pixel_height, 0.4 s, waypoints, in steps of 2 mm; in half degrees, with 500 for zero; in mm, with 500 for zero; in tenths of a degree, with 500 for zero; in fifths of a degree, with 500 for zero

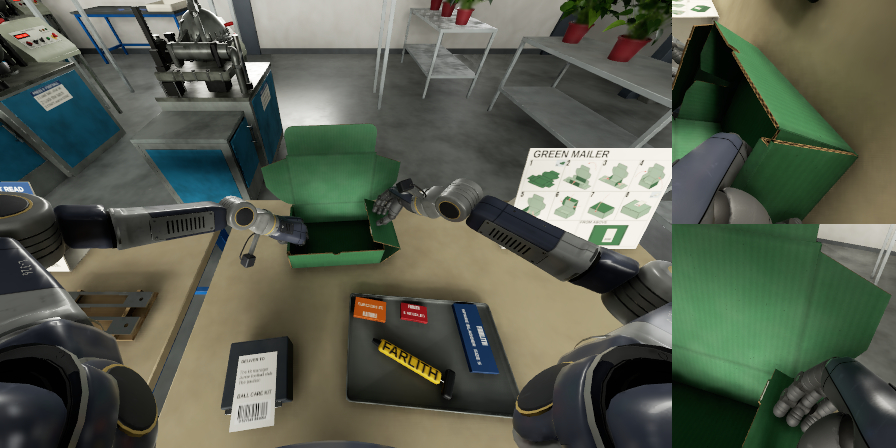R 123 482 436, -50 86 0, -4 -2 100, 32, tips 15 23 124, 21 70 125, 4 70 125, -12 70 122, -27 73 109. L -129 578 405, -9 93 36, -100 -9 -1, 3, tips 14 -33 123, 17 -52 124, 4 -51 124, -12 -52 120, -28 -51 109. Base. Head 0 50. Camera 1376, 0 77 64, 100 0 0

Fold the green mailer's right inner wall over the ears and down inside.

R379217445510480494514t499492500i500505500m500507500r500507500l500505500 L294243398500500500497t503473489i502514494m501506497r500500500l500500500 B500500500
